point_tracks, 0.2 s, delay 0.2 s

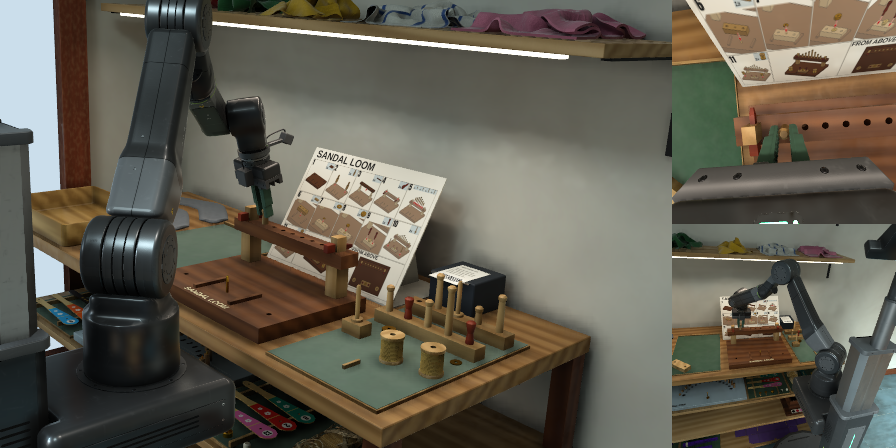R -159 -31 1846, 13 88 45, 67 26 -69, 14. Base. Camera 626, 5 -96 -26
0: (254.7, 159.9, 1.792)
1: (259.1, 207.4, 1.858)
2: (268.6, 211.2, 1.834)
base: (0.000, 0.000, 0.000)

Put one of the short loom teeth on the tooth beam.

0: (254.8, 159.8, 1.792)
1: (257.1, 206.6, 1.863)
2: (270.7, 212.0, 1.829)
